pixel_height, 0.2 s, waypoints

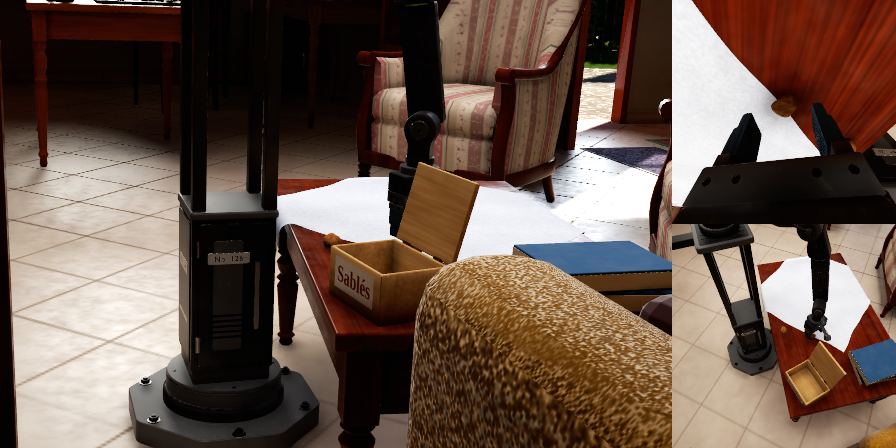R 165 458 1670, 0 100 0, -85 0 -53, 64. Camera 513, 1 26 96, 100 -5 0

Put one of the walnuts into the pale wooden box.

R413242028500500500460
